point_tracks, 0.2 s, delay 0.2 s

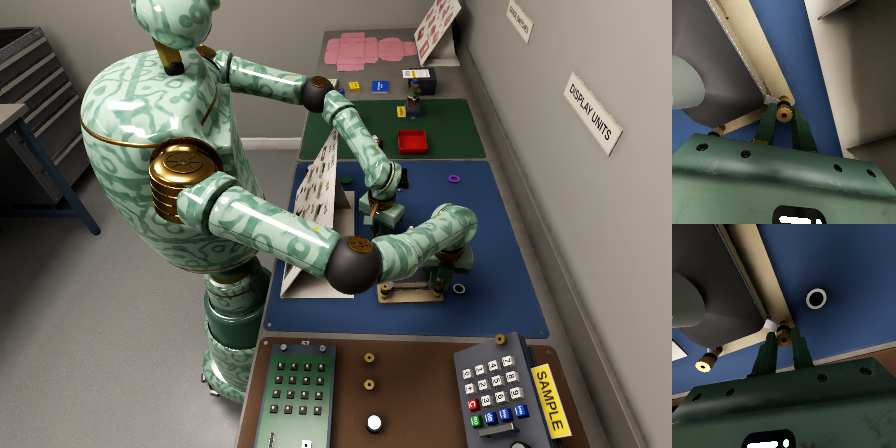R 252 145 941, 6 70 71, 99 7 -14, 20. L 121 30 1063, 5 70 72, -78 -42 46, 21. Base. Camera 848, -5 -70 -71
0: (445.9, 250.7, 0.855)
1: (430.2, 281.9, 0.944)
2: (447.1, 283.4, 0.938)
10: (380.4, 201.8, 0.977)
11: (372.7, 230.7, 1.072)
12: (385.2, 237.2, 1.053)
base: (0.000, 0.000, 0.000)

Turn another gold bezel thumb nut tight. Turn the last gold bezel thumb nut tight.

0: (445.9, 251.0, 0.855)
1: (430.2, 277.1, 0.954)
2: (446.6, 288.5, 0.929)
10: (380.0, 201.7, 0.977)
11: (376.2, 227.3, 1.080)
12: (381.0, 240.7, 1.045)
